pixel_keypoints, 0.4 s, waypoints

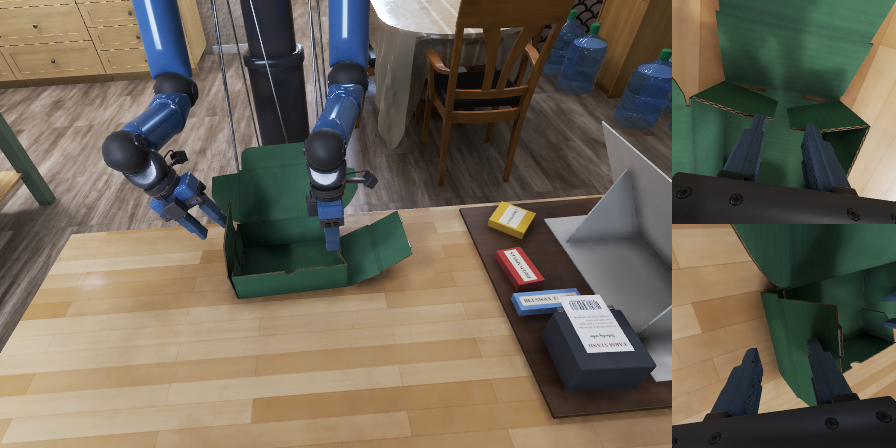R -264 5 869, 50 60 62, 86 -44 -27, 46. L -8 30 892, 5 75 66, 11 66 -75, 39. Base. Camera 705, -4 -74 -67

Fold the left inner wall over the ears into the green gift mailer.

R362465531387527529413506528 L492459507497538505493507509 B500500500
